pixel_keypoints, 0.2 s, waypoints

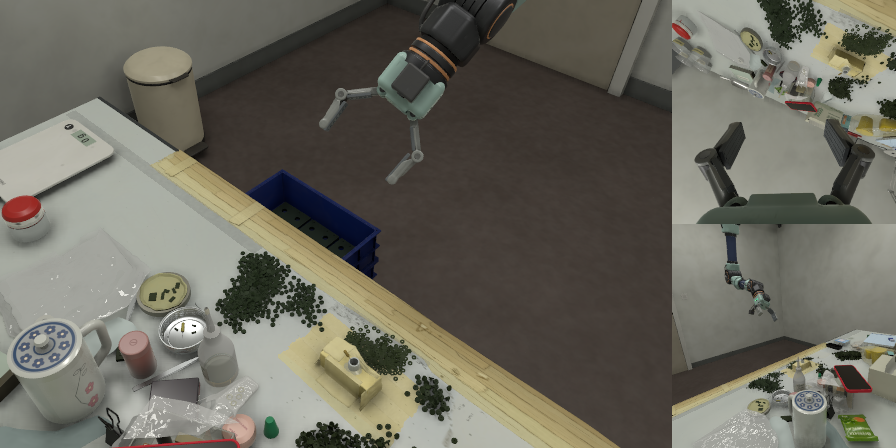R 25 -86 751, -62 77 15, 77 64 -4, 96. Base. Camera 739, 1 -71 -70

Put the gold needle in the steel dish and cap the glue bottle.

R579284500483354499553440499 B497487542
